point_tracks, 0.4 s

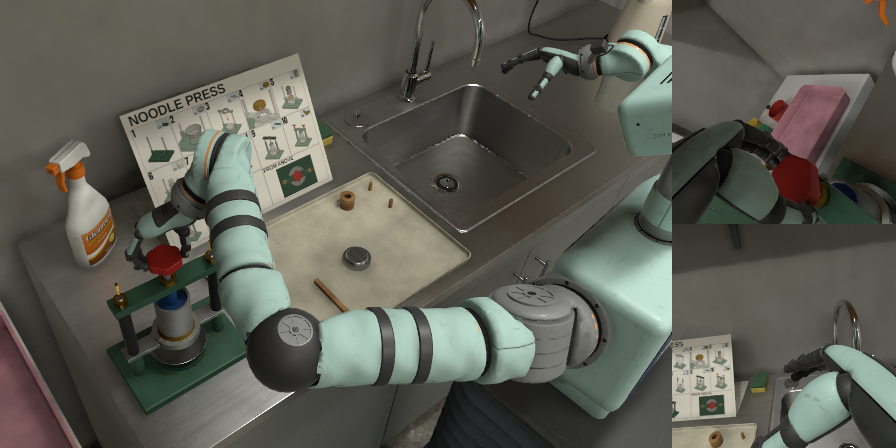R 357 -279 1232, -80 56 20, -34 -71 62, 81, tips 13 -10 103, 18 89 104, 3 90 105. L -260 49 953, -8 70 71, 93 -20 30, 47, tips 13 -9 105, 18 -68 106, 3 -68 106. Base. Camera 996, 8 -70 -71
0: (572.3, 41.5, 1.208)
1: (532.2, 94.7, 1.201)
2: (505.2, 65.5, 1.264)
3: (0.013, -0.010, 0.103)
4: (0.018, 0.089, 0.104)
5: (0.003, 0.090, 0.105)
10: (151.9, 197.4, 0.867)
11: (184.2, 250.4, 0.963)
12: (139.3, 260.1, 0.943)
13: (0.013, -0.009, 0.105)
14: (0.018, -0.068, 0.106)
15: (0.003, -0.068, 0.106)
base: (0.000, 0.000, 0.000)

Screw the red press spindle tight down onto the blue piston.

0: (572.1, 41.4, 1.209)
1: (532.0, 94.6, 1.202)
2: (505.0, 65.4, 1.264)
10: (152.4, 197.9, 0.868)
11: (178.9, 253.5, 0.959)
12: (146.0, 257.9, 0.948)
13: (0.016, -0.044, 0.095)
14: (0.017, -0.045, 0.100)
15: (0.003, -0.054, 0.102)
